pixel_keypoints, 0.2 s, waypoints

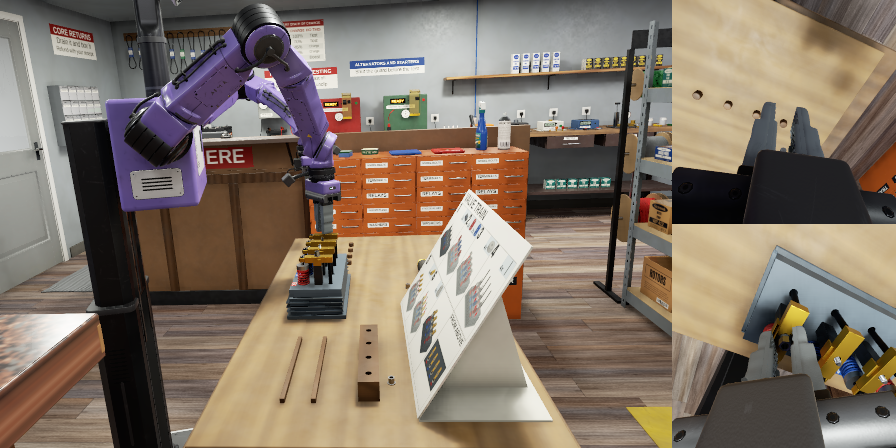R -30 9 1238, 4 97 24, 53 18 -83, 17. L -78 -91 1511, 5 97 24, -13 -24 96, 17. Base. Camera 474, -5 -97 -25

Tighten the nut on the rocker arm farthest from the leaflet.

R485434500481504493494505507 L472397500 B500500500
